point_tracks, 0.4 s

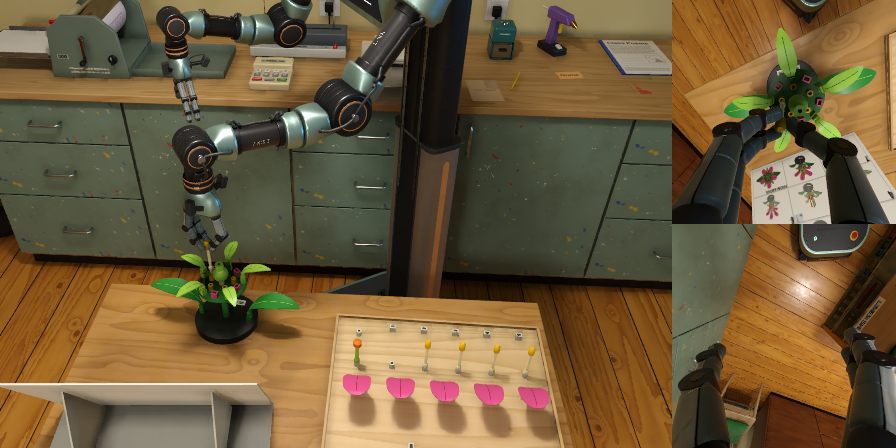R -420 -333 1810, 0 78 62, 44 56 -70, 126, tips 0 -75 146, 12 74 147, -12 74 147. L -270 41 1369, -1 78 62, 87 32 -38, 2, tips 0 10 146, 12 -9 147, -12 -9 147. Base. Camera 1111, 0 -78 -62
0: (178.1, 63.6, 1.736)
1: (177.5, 92.8, 1.862)
2: (192.0, 115.4, 1.759)
3: (0.000, -0.075, 0.146)
4: (0.012, 0.074, 0.147)
5: (-0.012, 0.074, 0.147)
10: (200.3, 196.6, 1.295)
11: (211.1, 244.3, 1.365)
12: (203.0, 240.9, 1.373)
13: (0.000, 0.010, 0.146)
14: (0.012, -0.009, 0.147)
15: (-0.012, -0.009, 0.147)
base: (0.000, 0.000, 0.000)

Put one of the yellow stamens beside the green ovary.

0: (178.1, 63.6, 1.735)
1: (177.5, 92.8, 1.861)
2: (192.1, 115.4, 1.759)
10: (201.1, 198.0, 1.296)
11: (211.1, 245.0, 1.368)
12: (203.6, 241.8, 1.375)
13: (0.000, 0.006, 0.144)
14: (0.012, -0.006, 0.146)
15: (-0.012, -0.006, 0.145)
